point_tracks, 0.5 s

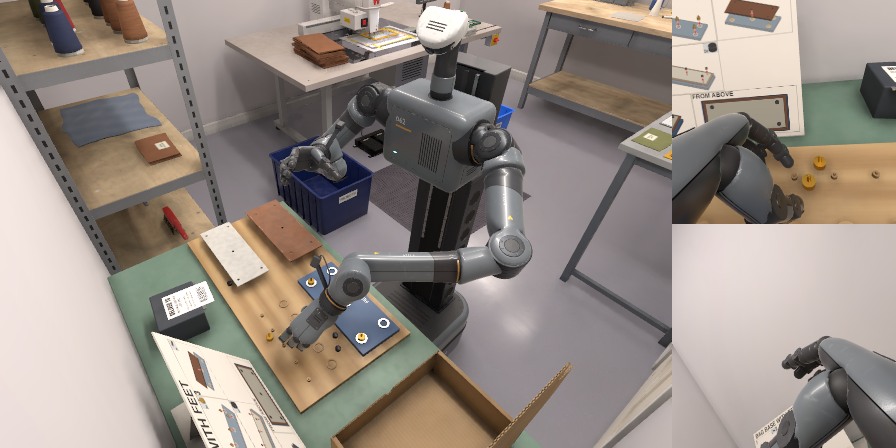R -52 -120 931, 32 59 -74, -89 -8 -45, 96, tips 17 -13 122, 29 106 123, 6 107 125, -18 107 121. L -102 259 956, -35 46 82, 56 -60 58, 18, tips 17 -23 124, 26 -70 125, 6 -44 75, -13 -41 66. Base. Camera 884, -1 -75 -66
0: (299.4, 148.1, 1.019)
1: (334.7, 174.8, 0.957)
2: (289.1, 168.0, 0.905)
3: (0.017, -0.013, 0.122)
4: (0.029, 0.106, 0.123)
5: (0.006, 0.107, 0.125)
6: (-0.018, 0.107, 0.121)
10: (307.4, 318.1, 0.858)
11: (297.4, 325.4, 0.967)
12: (287.6, 337.3, 0.946)
13: (0.017, -0.023, 0.124)
14: (0.026, -0.070, 0.125)
15: (0.006, -0.044, 0.075)
16: (-0.013, -0.041, 0.066)
base: (0.000, 0.000, 0.000)

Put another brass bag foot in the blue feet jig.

10: (297.0, 322.5, 0.885)
11: (287.3, 330.9, 0.991)
12: (280.0, 339.8, 0.974)
13: (0.017, -0.030, 0.124)
14: (0.025, -0.064, 0.125)
15: (0.006, -0.043, 0.075)
